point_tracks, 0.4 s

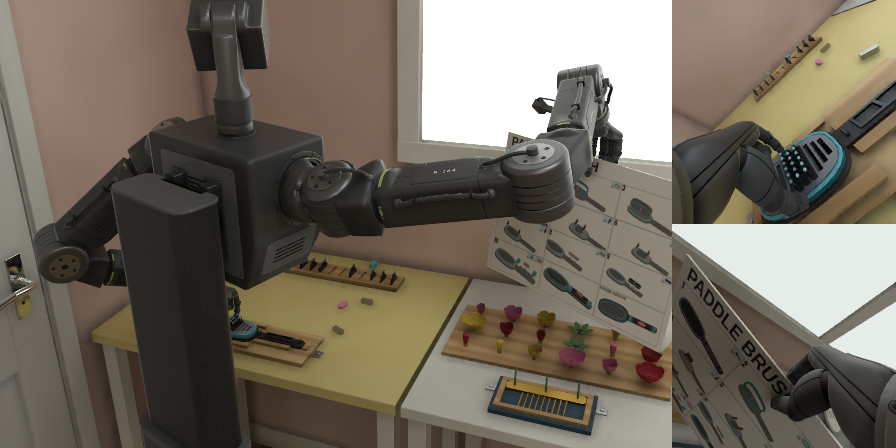R 473 -102 1379, 4 92 40, 68 -32 66, 0, tips 12 30 104, 16 42 105, 4 41 102, -11 37 102, -23 41 92. L -257 232 1781, 5 92 40, -41 38 -83, 37, tips 13 -6 104, 13 -73 106, 5 -38 57, -8 -34 51, -18 -33 46. Base. Camera 1758, -4 -92 -40
0: (595.7, 105.0, 1.331)
1: (586.8, 169.5, 1.373)
2: (591.7, 166.6, 1.386)
3: (0.012, 0.030, 0.104)
4: (0.016, 0.042, 0.105)
5: (0.004, 0.041, 0.102)
6: (-0.011, 0.037, 0.102)
7: (-0.023, 0.041, 0.092)
10: (222.7, 275.2, 1.733)
11: (222.0, 325.4, 1.758)
12: (234.4, 313.8, 1.805)
13: (0.013, -0.006, 0.104)
14: (0.013, -0.073, 0.106)
15: (0.005, -0.038, 0.057)
16: (-0.008, -0.034, 0.051)
17: (-0.018, -0.033, 0.046)
base: (0.000, 0.000, 0.000)

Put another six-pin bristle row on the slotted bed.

0: (595.5, 104.4, 1.331)
1: (586.8, 169.1, 1.372)
2: (591.6, 166.1, 1.385)
3: (0.012, 0.045, 0.098)
4: (0.016, 0.032, 0.102)
5: (0.004, 0.040, 0.102)
6: (-0.010, 0.035, 0.101)
10: (222.1, 271.3, 1.730)
11: (221.4, 321.6, 1.754)
12: (233.8, 310.1, 1.801)
15: (0.005, -0.037, 0.062)
16: (-0.008, -0.034, 0.054)
17: (-0.018, -0.033, 0.047)
base: (0.000, 0.000, 0.001)
